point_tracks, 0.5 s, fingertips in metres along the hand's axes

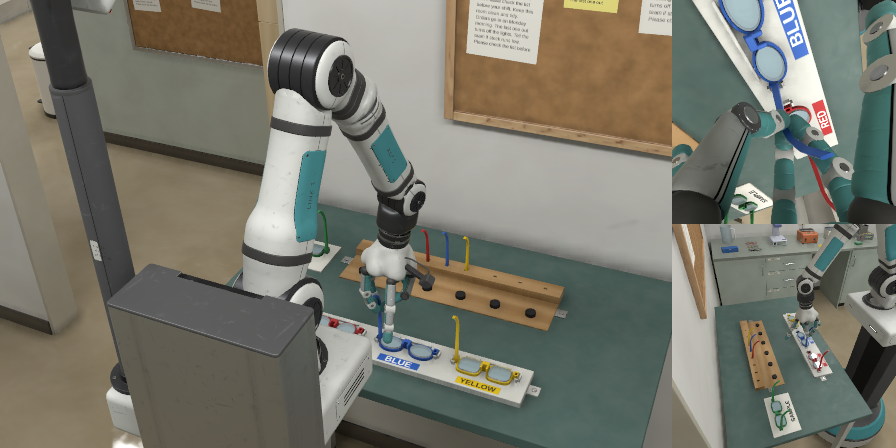R 87 158 1651, -12 85 51, -97 -22 14, 0, tips 0 -5 144, 94 -31 144, 6 7 147, -6 8 147, -100 -32 140. Base. Camera 1146, -5 -83 -55
0: (389.4, 253.0, 1.589)
1: (385.0, 305.6, 1.649)
2: (375.0, 303.2, 1.652)
3 thumb: (0.000, -0.005, 0.144)
4 index: (0.094, -0.031, 0.144)
5 middle: (0.006, 0.007, 0.147)
6 ring: (-0.006, 0.008, 0.147)
7 little: (-0.100, -0.032, 0.140)
base: (0.000, 0.000, 0.000)

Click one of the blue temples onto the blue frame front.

0: (389.4, 251.8, 1.588)
1: (388.7, 305.4, 1.647)
2: (371.4, 301.3, 1.652)
3 thumb: (0.000, 0.015, 0.129)
5 middle: (-0.007, -0.006, 0.136)
6 ring: (0.011, -0.018, 0.123)
7 little: (-0.100, -0.032, 0.141)
